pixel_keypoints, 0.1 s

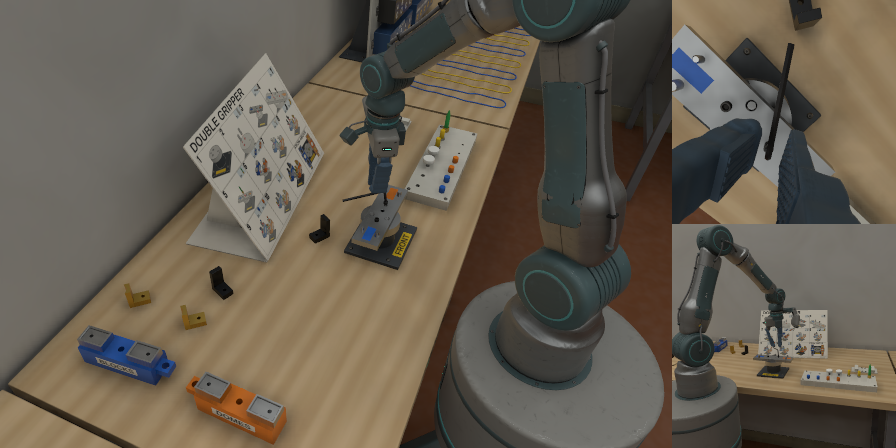R 85 -90 1132, -3 72 69, -11 -69 72, 18. Base. Camera 1695, 3 -74 -67

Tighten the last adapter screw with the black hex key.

R544361499541442499538425499 B500500500
